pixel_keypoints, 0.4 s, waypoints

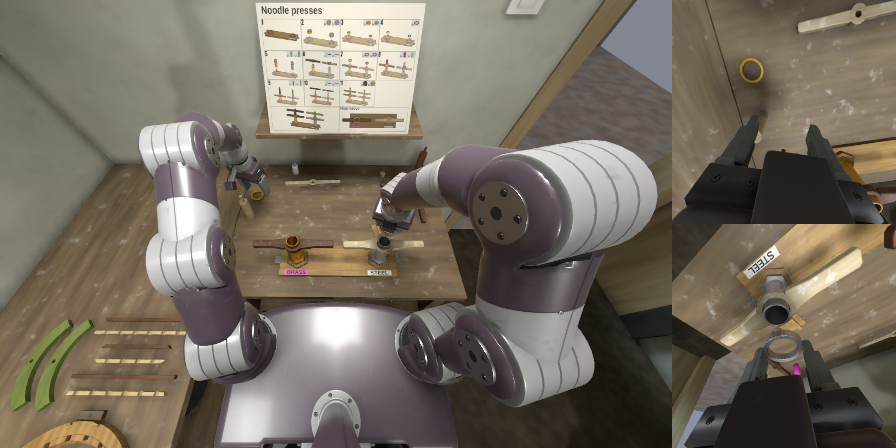R 157 0 669, 13 27 95, -92 -33 21, 51. L -275 -123 798, 5 46 89, 94 28 -19, 68. Base. Head 0 57. Camera 753, 0 -55 -84

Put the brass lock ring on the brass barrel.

R555491504560515505540505501 L405412630428439632405443602 B500500500 E499500
